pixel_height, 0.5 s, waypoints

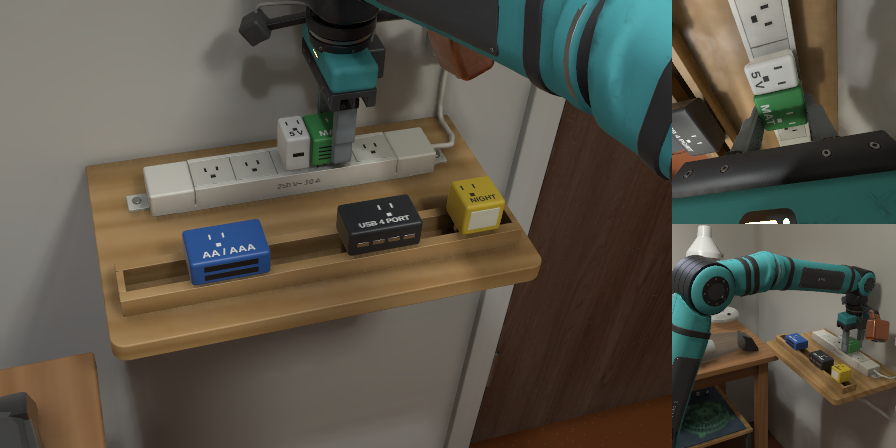R 26 566 749, 0 100 0, -29 0 96, 47. Camera 621, 3 68 73, 100 -5 0

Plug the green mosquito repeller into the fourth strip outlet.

R332137051500500500490
